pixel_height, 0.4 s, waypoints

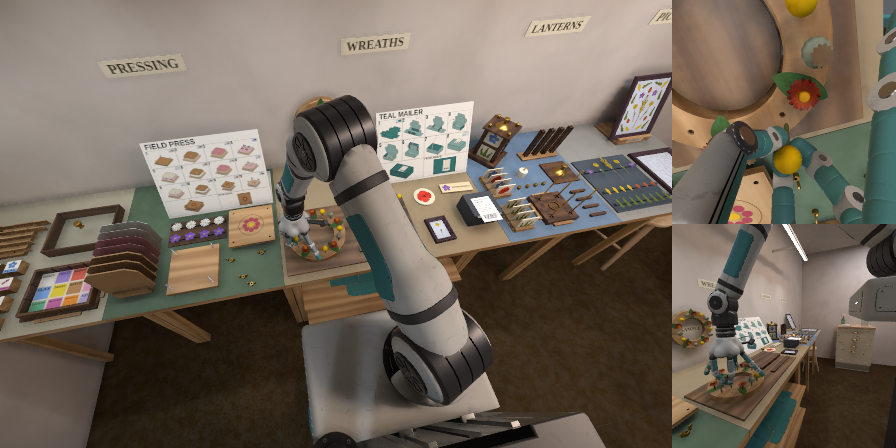R -140 855 507, -6 100 -3, -86 -7 -51, 4, tips 0 -9 146, 106 -34 135, 7 9 146, -6 7 146, -106 -35 135. Base. Camera 942, 0 83 56, 100 0 0

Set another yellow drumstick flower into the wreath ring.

R295239080500500500497t500501500i504499497m498499499r501499499l500500500 B500500500
